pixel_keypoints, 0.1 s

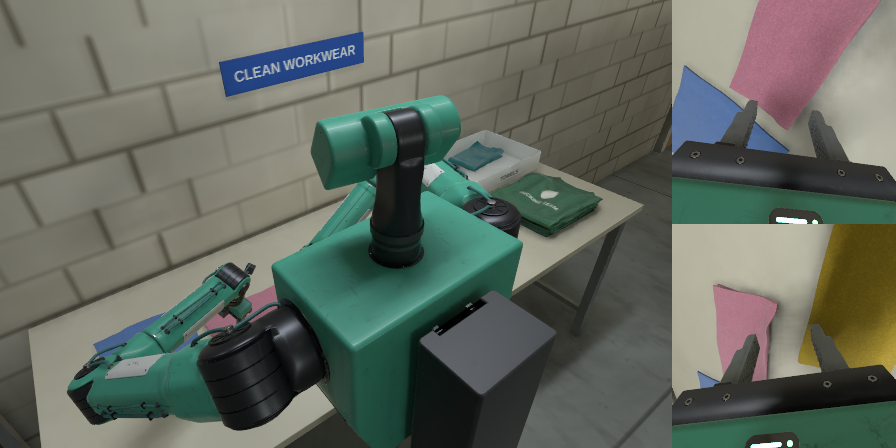R -107 220 1308, -23 59 77, 78 59 -22, 59. L -305 269 1263, -20 60 77, 79 56 -23, 60. Base. Camera 1025, -5 -81 -58

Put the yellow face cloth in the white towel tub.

R474573502458597498480617499 L394598511406642507384622506
